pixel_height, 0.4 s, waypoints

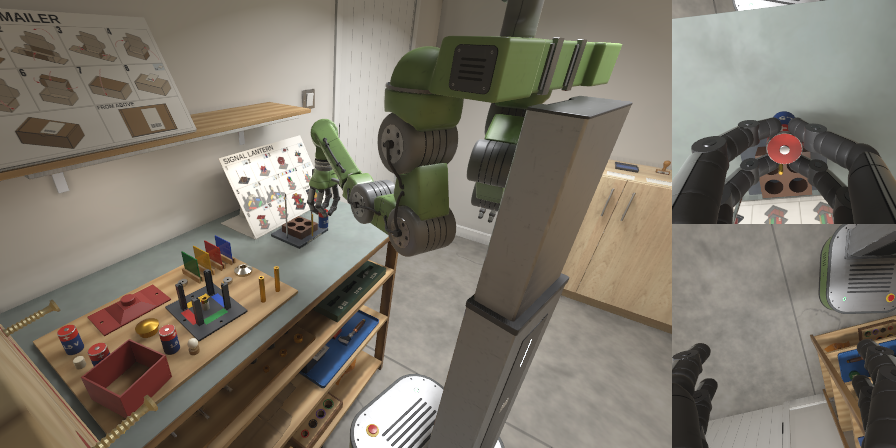R 606 546 1136, 0 100 0, -76 0 -65, 126, tips 18 -74 147, 18 74 147, -18 74 147, -18 -74 147. L -25 505 1017, 0 100 0, -68 0 -74, 5, tips 19 11 145, 18 -10 145, -18 -11 145, -18 12 146. Base. Camera 635, 1 48 88, 100 -3 0

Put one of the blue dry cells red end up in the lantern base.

R495211089500500500500 L317204130501528501495t499492496i500515493m500516493r500483492 B500500500
